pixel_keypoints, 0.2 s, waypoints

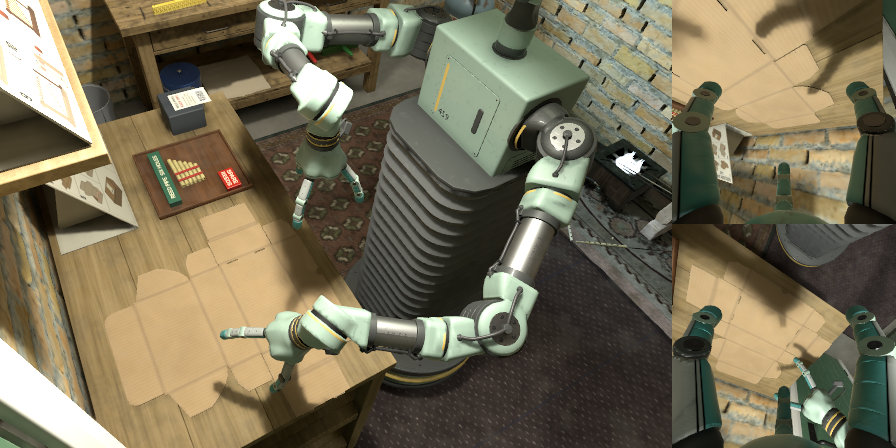R -34 -58 975, -7 60 79, 50 71 -50, 142, tips 0 -82 147, 71 41 147, -71 41 147. L -143 242 958, -56 34 76, 29 93 -21, 142, tips 0 82 147, 71 -41 147, -71 -41 147. Base. Camera 1860, 7 -61 -79

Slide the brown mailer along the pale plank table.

R473399519455425515490501519t500508500i493496500m507496500 L457667505438740506417625503t500492500i493504500m508504500 B500501500
